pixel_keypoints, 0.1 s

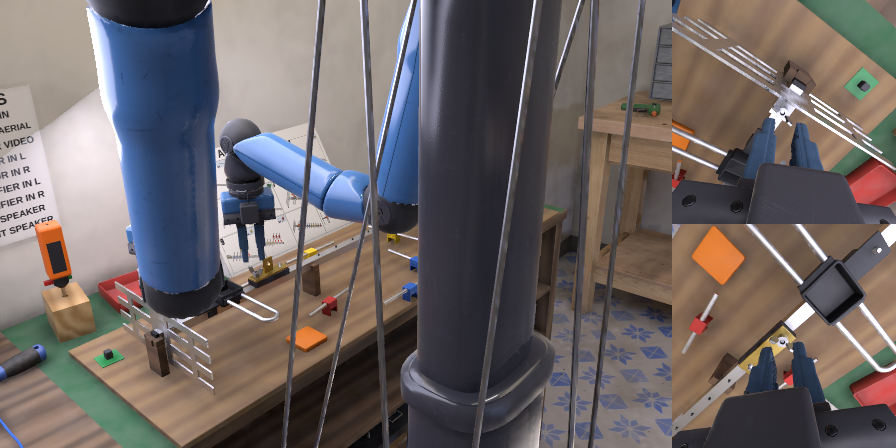R -159 56 1213, 5 92 39, -98 12 -17, 19. L -290 114 1092, 4 92 38, -93 -10 36, 19. Base. Camera 666, -4 -92 -38

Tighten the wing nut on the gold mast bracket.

R410454500426538506408547494 L322501500321598493343596507 B500500500
